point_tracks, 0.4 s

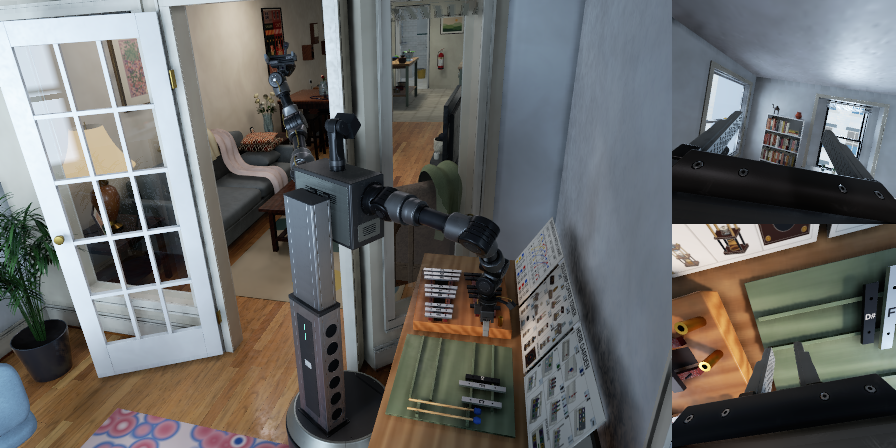R 564 399 1798, 7 91 40, -27 41 -87, 28. L -255 -756 2142, -4 9 -100, -100 8 5, 110. Base. Camera 1241, -6 -91 -40
0: (486.5, 302.1, 1.750)
1: (484.7, 325.3, 1.819)
2: (484.7, 332.9, 1.777)
10: (282.3, 61.3, 2.261)
11: (263.9, 56.0, 2.145)
12: (292.6, 53.2, 2.139)
base: (0.000, 0.000, 0.000)

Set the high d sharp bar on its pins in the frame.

0: (486.6, 319.4, 1.659)
1: (484.9, 342.6, 1.730)
2: (484.7, 351.9, 1.685)
10: (282.4, 61.3, 2.261)
11: (264.0, 56.0, 2.145)
12: (292.6, 53.2, 2.139)
